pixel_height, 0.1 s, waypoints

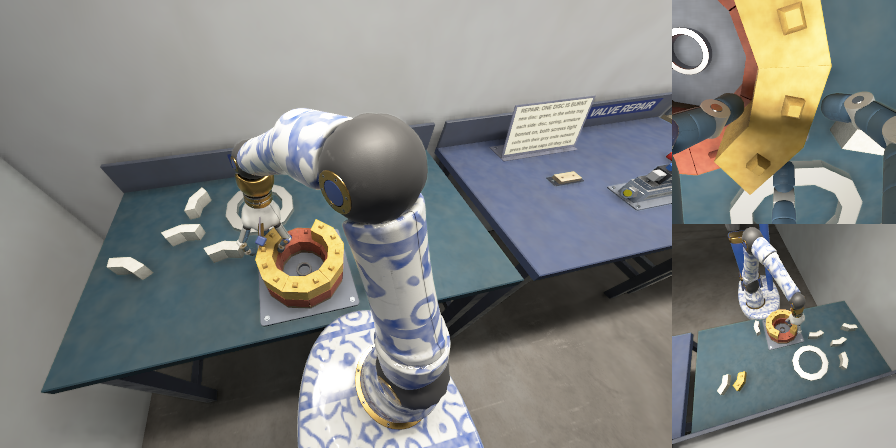R -183 549 374, -9 99 -9, -95 -6 32, 63, tips 0 -41 147, 34 19 147, -34 19 147. Base. Camera 653, 0 78 62, 100 0 0

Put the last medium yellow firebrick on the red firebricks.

R263232147499500499501t500501500i500500500m500500500 B500501500
